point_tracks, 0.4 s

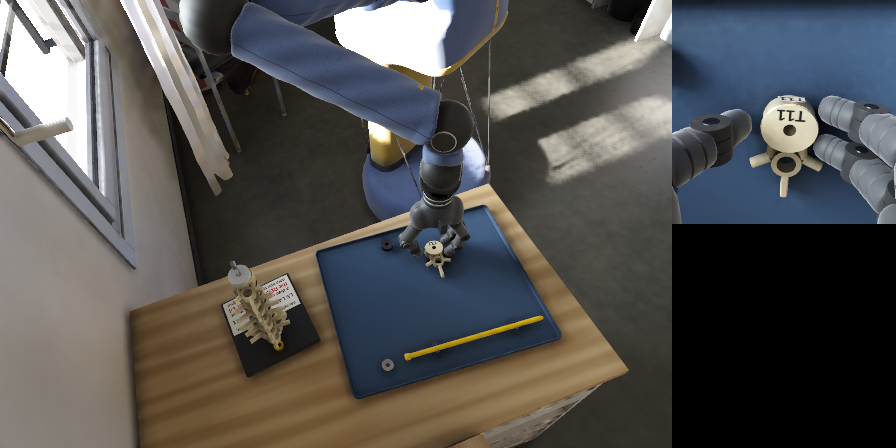R 222 52 1047, 11 58 81, 98 -21 2, 47, tips 0 -35 177, 15 34 178, -15 34 178. Base. Camera 935, -11 -58 -81
0: (434.9, 214.7, 0.951)
1: (417.4, 248.8, 1.047)
2: (445.5, 242.7, 1.048)
3: (0.000, -0.035, 0.177)
4: (0.015, 0.034, 0.178)
5: (-0.015, 0.034, 0.178)
base: (0.000, 0.000, 0.000)

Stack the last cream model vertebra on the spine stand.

0: (435.1, 214.5, 0.952)
1: (419.3, 248.4, 1.048)
2: (444.1, 243.0, 1.049)
3: (0.000, -0.031, 0.177)
4: (0.015, 0.030, 0.178)
5: (-0.015, 0.029, 0.178)
